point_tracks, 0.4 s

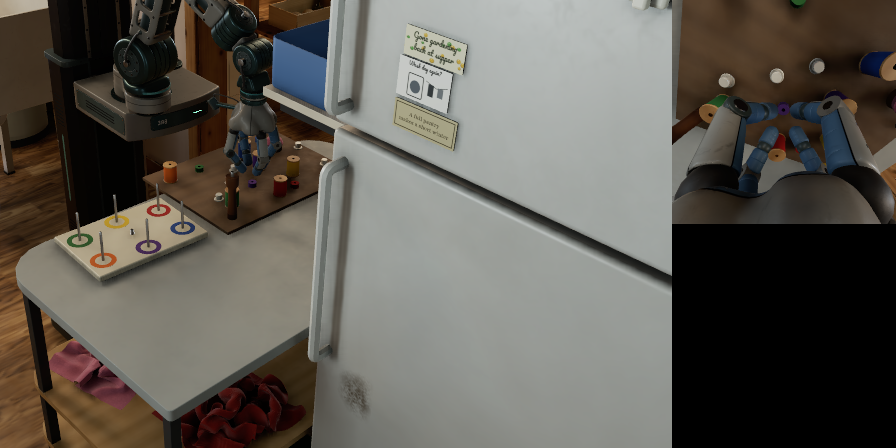R -193 -139 1906, -7 84 54, 88 -20 43, 29, tips 0 -24 158, 24 0 157, 0 24 157, -24 0 157. Camera 988, 7 -84 -54
0: (252.3, 115.7, 1.842)
1: (241.7, 164.8, 1.895)
2: (261.1, 161.2, 1.916)
3: (0.000, -0.024, 0.158)
4: (0.024, 0.000, 0.157)
5: (0.000, 0.024, 0.157)
6: (-0.024, 0.000, 0.157)

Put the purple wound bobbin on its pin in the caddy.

0: (252.3, 131.8, 1.861)
1: (241.8, 180.0, 1.915)
2: (261.2, 176.2, 1.936)
4: (0.025, 0.000, 0.158)
5: (0.000, 0.025, 0.157)
6: (-0.025, 0.000, 0.157)
